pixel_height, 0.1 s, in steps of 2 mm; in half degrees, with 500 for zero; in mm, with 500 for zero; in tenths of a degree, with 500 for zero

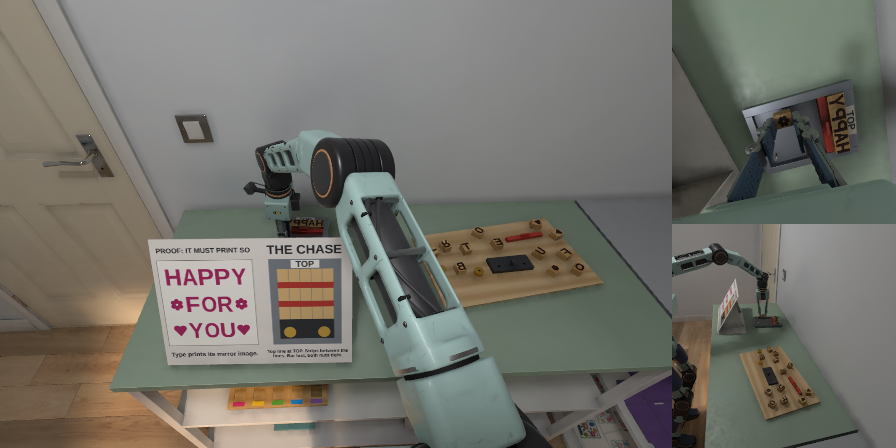R -145 702 645, -2 100 4, 4 -4 100, 29. Base. Camera 1567, 0 71 71, 100 0 0

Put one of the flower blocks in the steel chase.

R285240426500500500494 B500500500
